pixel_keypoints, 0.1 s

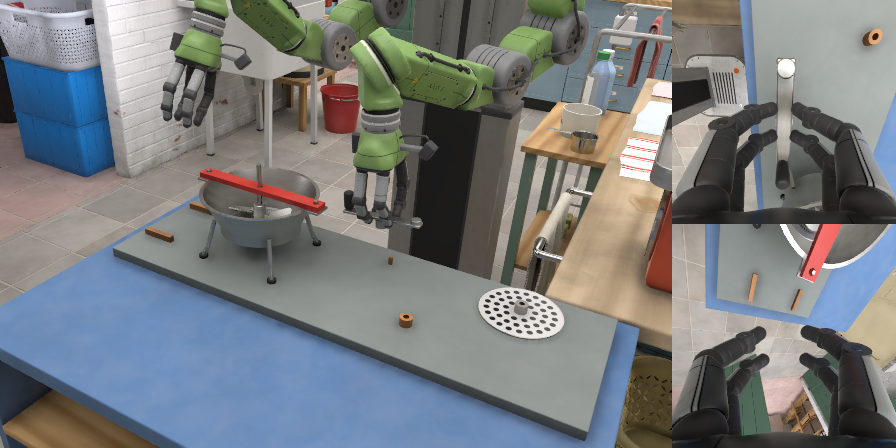R -272 -193 1114, -30 93 20, -10 18 -98, 38, tips 19 -27 146, 18 27 147, -18 26 146, -18 -26 147. L 76 -16 1031, 5 89 45, -49 41 -77, 13, tips 19 15 146, 18 -14 146, -18 -14 146, -18 14 146. Base. Camera 595, 4 -87 -48

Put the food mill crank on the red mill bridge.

R365239500353338498343338502t500500500i500500500m500500500r500500500 L533339479531450485537443476t500491496i500514494m500516493r500484493 B500500500
